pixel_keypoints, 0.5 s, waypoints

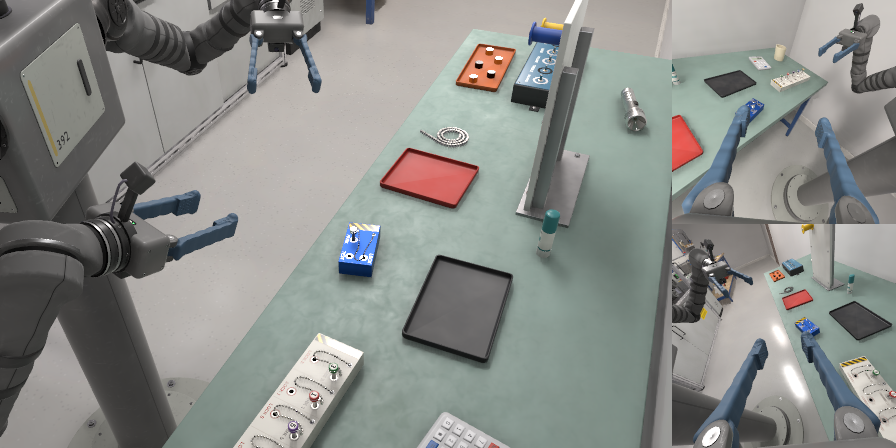R -173 -12 835, 51 -21 84, 80 46 -37, 53. L -95 -259 1140, 14 88 -44, -98 6 -20, 103. Camera 792, -3 -76 -65

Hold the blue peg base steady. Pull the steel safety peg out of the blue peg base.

R414436696455459668472483673 L506303462474398516537398489
